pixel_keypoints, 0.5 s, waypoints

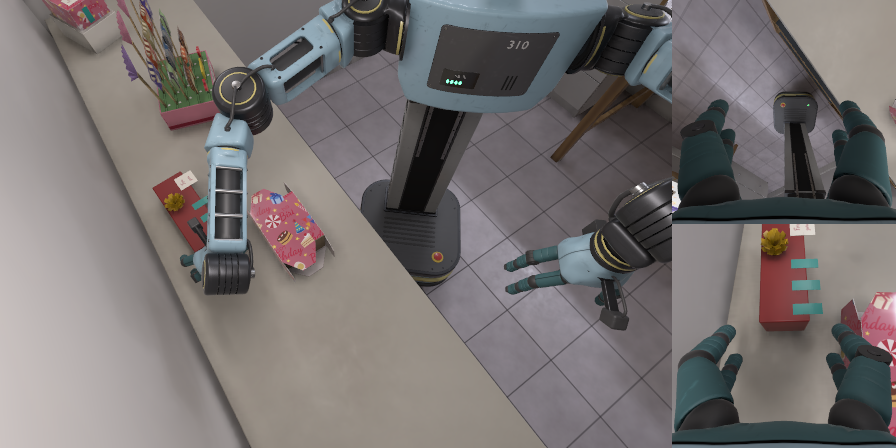R -261 56 785, -39 -11 91, 79 -54 27, 100, tips 18 -58 131, 19 58 131, -19 58 131, -19 -58 131. L 343 91 570, 2 43 90, -99 -11 8, 112, tips 19 66 131, 19 -66 131, -19 -66 131, -19 66 131. Base. Camera 1680, -2 -43 -90

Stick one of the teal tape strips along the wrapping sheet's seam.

R380500506361533508397502507t500520500i500483500m500481500r500519500 L767545500 B500500500
